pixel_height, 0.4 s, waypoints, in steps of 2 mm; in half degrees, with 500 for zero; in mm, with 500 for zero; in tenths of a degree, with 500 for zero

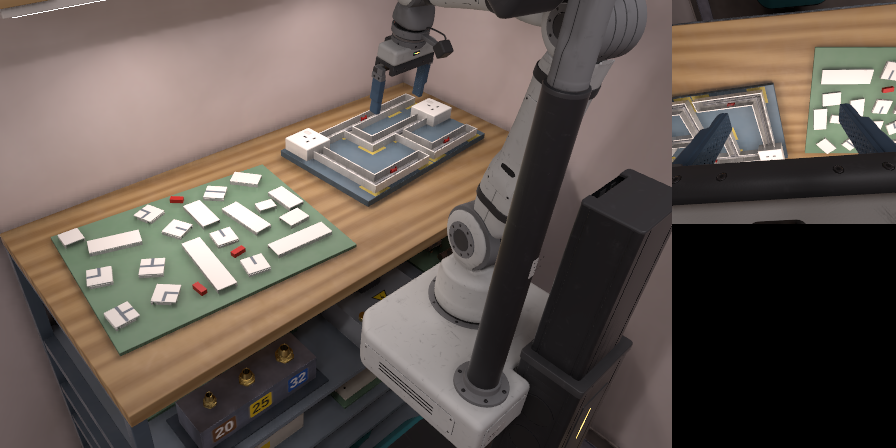R 139 527 1093, -6 99 9, -75 1 -67, 110. Base. Camera 1744, 2 61 79, 100 -4 0

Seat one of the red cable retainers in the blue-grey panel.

R366095610501496502500 B500500500
